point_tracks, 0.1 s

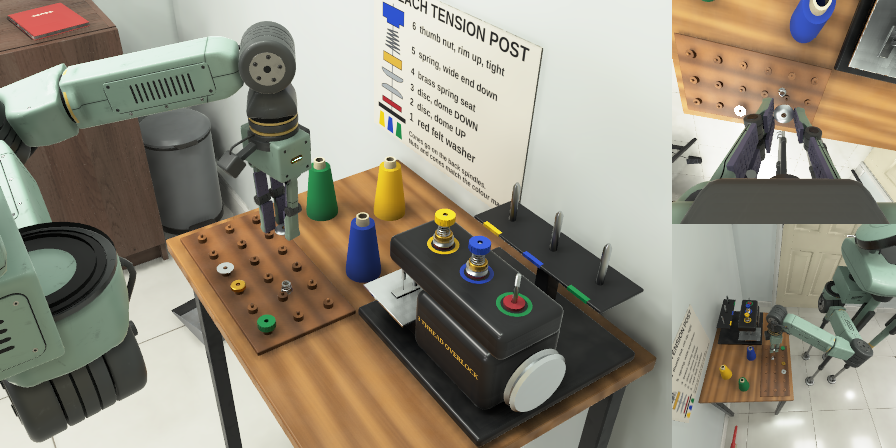R -75 -4 990, 3 80 60, 67 43 -61, 25. Base. Camera 715, -3 -80 -59
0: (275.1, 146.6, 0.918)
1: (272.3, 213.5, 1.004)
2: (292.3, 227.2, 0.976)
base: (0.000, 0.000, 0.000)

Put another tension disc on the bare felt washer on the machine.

0: (306.3, 142.9, 0.883)
1: (302.4, 213.8, 0.966)
2: (320.7, 226.3, 0.942)
